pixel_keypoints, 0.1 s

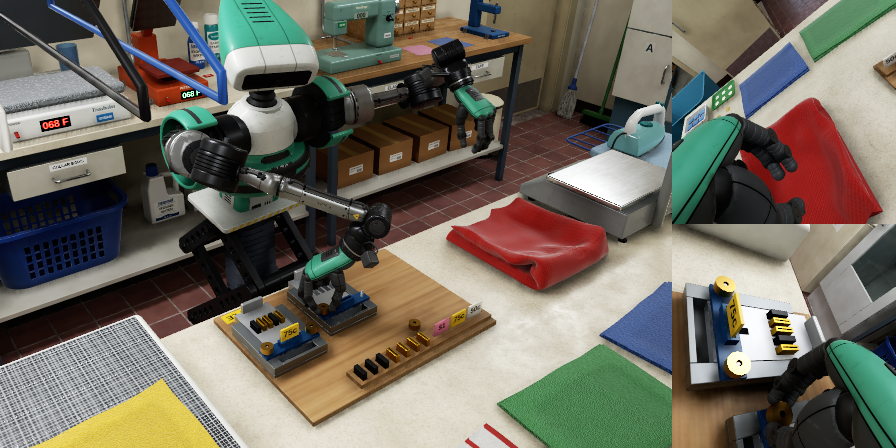R -28 168 1338, -2 88 48, -100 -3 0, 16, tips 13 28 125, 24 56 124, 6 63 126, -10 43 56, -22 42 51. L 323 -190 1576, -1 87 49, -67 -37 64, 24, tips 15 -28 124, 24 -66 125, 7 -66 125, -10 -40 66, -22 -39 60. Base. Camera 870, 2 -87 -49

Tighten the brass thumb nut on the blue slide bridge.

R486546499495621500475620500t500500500i500501500m500501500r500499500l500500500 L638309500t500500500i500499500r500500500l500500500 B500500500
